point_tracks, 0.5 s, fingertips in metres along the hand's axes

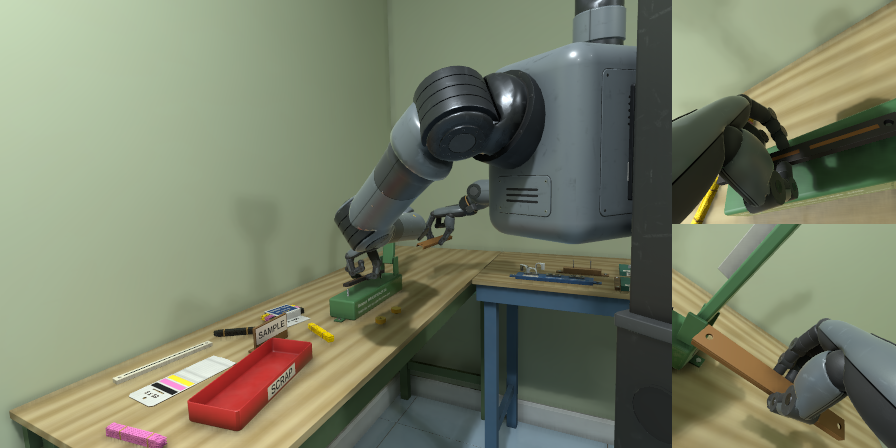R 323 46 1401, -23 91 33, -75 -38 53, 20, tips 16 26 124, 25 63 125, 6 63 124, -14 43 57. L 75 160 1216, 7 99 14, 96 -2 -29, 5, tips 17 -30 107, 25 -58 109, 6 -45 64, -13 -42 57. Camera 392, -5 -99 -13
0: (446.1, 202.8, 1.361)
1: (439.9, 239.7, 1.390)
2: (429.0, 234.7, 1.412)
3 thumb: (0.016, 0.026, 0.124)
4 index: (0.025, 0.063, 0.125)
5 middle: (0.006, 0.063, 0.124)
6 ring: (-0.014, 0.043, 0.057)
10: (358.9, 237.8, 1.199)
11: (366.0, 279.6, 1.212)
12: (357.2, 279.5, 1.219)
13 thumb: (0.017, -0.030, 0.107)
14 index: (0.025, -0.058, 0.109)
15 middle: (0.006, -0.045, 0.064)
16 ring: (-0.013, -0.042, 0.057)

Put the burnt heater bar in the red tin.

0: (446.1, 202.8, 1.361)
1: (437.9, 238.7, 1.394)
2: (431.0, 235.5, 1.408)
3 thumb: (0.017, 0.038, 0.121)
4 index: (0.025, 0.056, 0.123)
5 middle: (0.006, 0.058, 0.123)
6 ring: (-0.013, 0.043, 0.057)
10: (358.8, 235.4, 1.198)
11: (364.8, 277.3, 1.212)
12: (357.9, 277.2, 1.218)
13 thumb: (0.018, -0.033, 0.105)
14 index: (0.024, -0.049, 0.104)
